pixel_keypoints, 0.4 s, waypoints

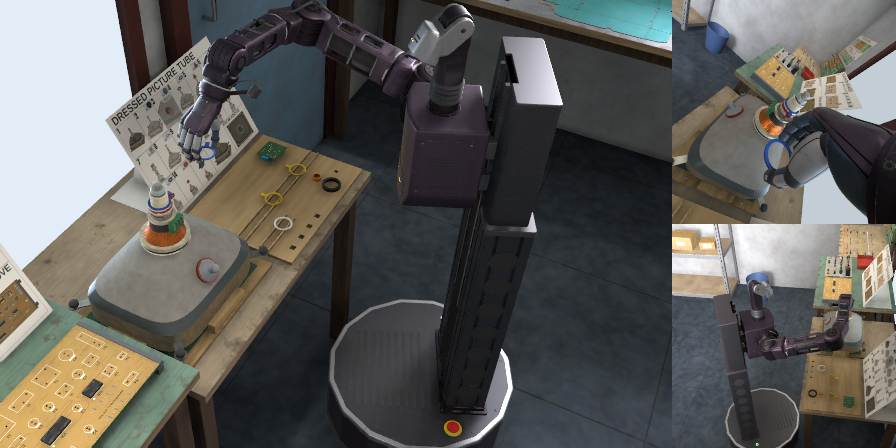R -275 -153 1646, -7 72 69, -54 56 -63, 41, tips 12 12 105, 18 66 105, 3 67 105, -10 65 102, -23 62 92. Base. Camera 2067, 3 -72 -70

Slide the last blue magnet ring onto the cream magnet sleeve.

R331332441347399440327412448t500505500i500498500m500499500r500500500l500500500 B500500500
